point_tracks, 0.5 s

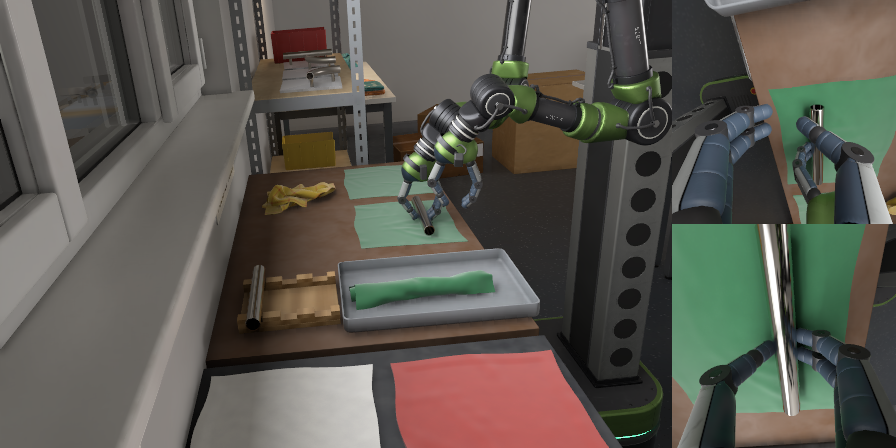R 209 -26 1432, 8 92 39, 100 -8 -1, 20, tips 0 -17 145, 12 19 147, -12 20 146. L 262 -53 1293, 7 92 39, -98 -1 21, 26, tips 0 22 145, 12 -21 146, -12 -21 146. Base. Camera 1370, -7 -92 -39
0: (419.9, 165.0, 1.384)
1: (412.6, 212.7, 1.432)
2: (428.9, 211.5, 1.431)
3: (0.000, -0.017, 0.145)
4: (0.012, 0.019, 0.147)
5: (-0.012, 0.020, 0.146)
10: (454.9, 145.8, 1.246)
11: (443.8, 198.6, 1.298)
12: (465.3, 198.8, 1.288)
13: (0.000, 0.022, 0.145)
14: (0.012, -0.021, 0.146)
15: (-0.012, -0.021, 0.146)
base: (0.000, 0.000, 0.000)

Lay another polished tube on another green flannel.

0: (419.9, 164.8, 1.385)
1: (412.0, 212.6, 1.432)
2: (429.7, 211.2, 1.432)
3: (0.000, -0.020, 0.145)
4: (0.012, 0.022, 0.147)
5: (-0.012, 0.022, 0.146)
10: (455.1, 145.7, 1.246)
11: (443.8, 198.5, 1.298)
12: (465.5, 198.6, 1.288)
13: (0.000, 0.023, 0.145)
14: (0.012, -0.022, 0.147)
